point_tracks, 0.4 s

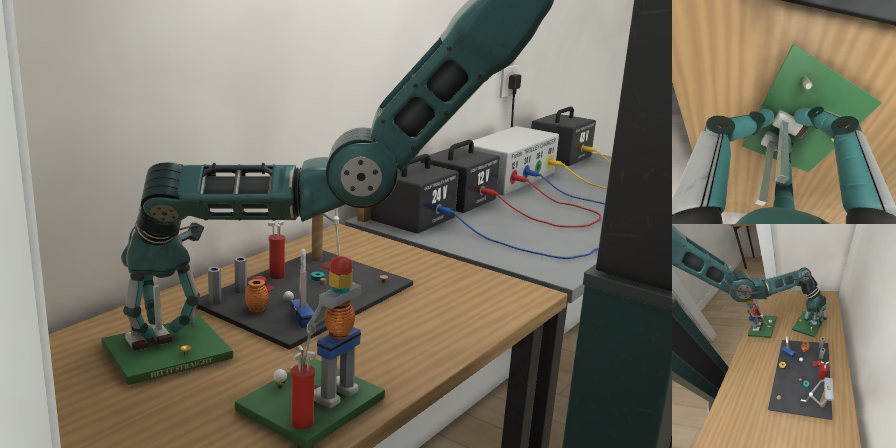R -269 150 1235, -4 93 36, 49 33 -81, 29, tips 0 -23 152, 20 12 152, -20 12 152. Camera 606, 2 -94 -34
0: (154.4, 248.6, 1.192)
1: (152.7, 314.6, 1.255)
2: (163.0, 328.5, 1.215)
3: (0.000, -0.023, 0.152)
4: (0.020, 0.012, 0.152)
5: (-0.020, 0.012, 0.152)

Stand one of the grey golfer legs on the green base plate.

0: (153.9, 239.5, 1.187)
1: (152.0, 305.8, 1.251)
2: (162.8, 320.1, 1.210)
3: (0.000, -0.023, 0.153)
4: (0.021, 0.012, 0.152)
